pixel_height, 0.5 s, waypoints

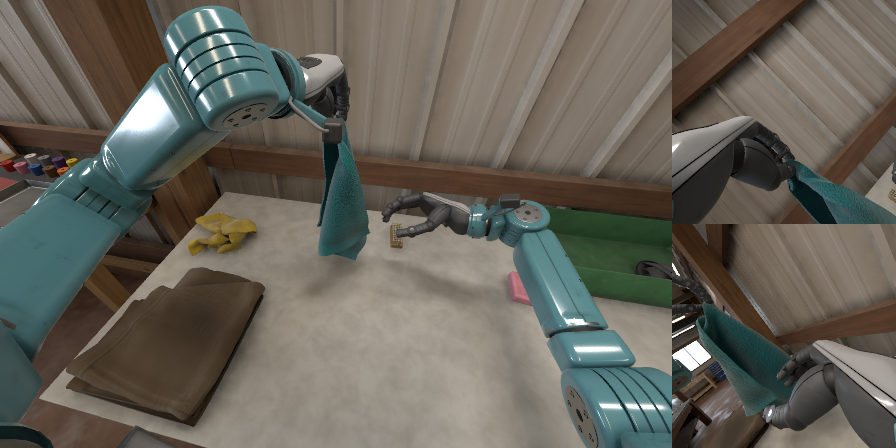R 117 340 381, -92 21 -32, -33 -1 94, 39, tips 15 20 124, 21 74 125, 4 74 125. L -1 154 415, 21 82 53, -32 57 -76, 0, tips 17 -45 122, 22 -59 126, 4 -53 124. Base. Head 18 42. Camera 580, 0 67 74, 100 0 0

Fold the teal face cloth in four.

R380223235500500500501t500500500i500500500m500500500 L334120426500500500501t503471484i497525488m501509496 B500500500 E499500
